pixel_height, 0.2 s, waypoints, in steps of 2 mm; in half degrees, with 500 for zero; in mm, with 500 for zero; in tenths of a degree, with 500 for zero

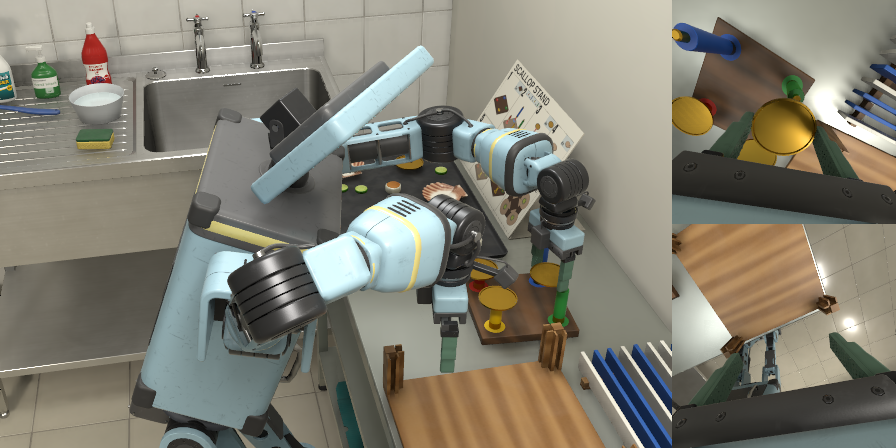R 152 902 1043, 0 100 0, -2 0 -100, 110. L 402 1047 1399, 0 100 0, 41 0 -91, 74. Base. Camera 2092, -1 55 83, 100 1 0

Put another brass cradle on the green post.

R443337595 L552272522500500500494
